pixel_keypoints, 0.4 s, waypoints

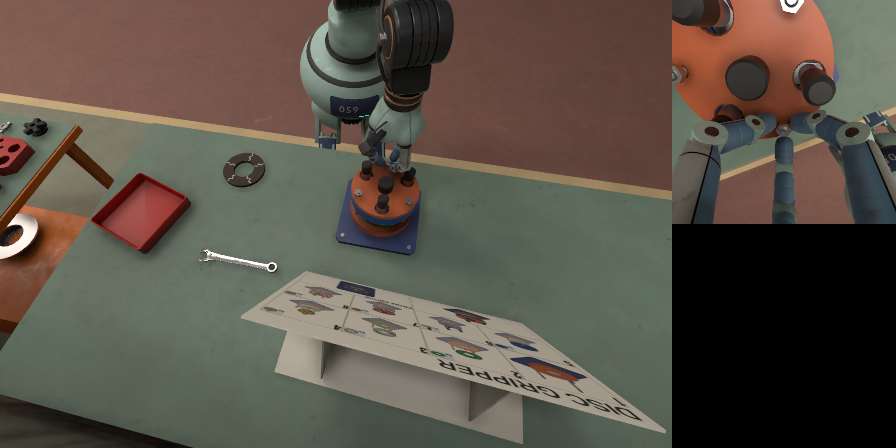R 106 -125 626, 2 47 88, -36 -82 44, 17, tips 0 -17 146, 14 7 146, -14 8 146. Base. Camera 614, -2 -48 -88

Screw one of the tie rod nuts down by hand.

R562333497559414497545394497t500500500i500501501m500500500 B500500500
